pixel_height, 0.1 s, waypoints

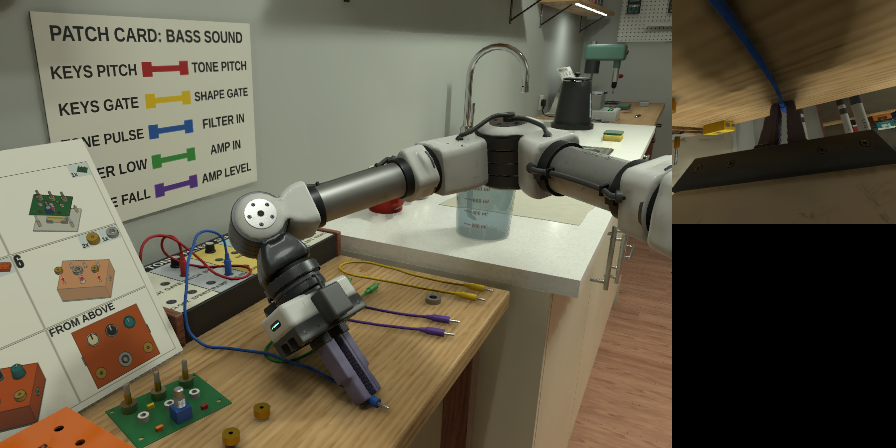R 28 356 526, 55 71 -45, 63 0 77, 9. Base. Camera 342, 0 30 95, 100 0 0

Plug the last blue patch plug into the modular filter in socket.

R358376000500500500491 B500500500
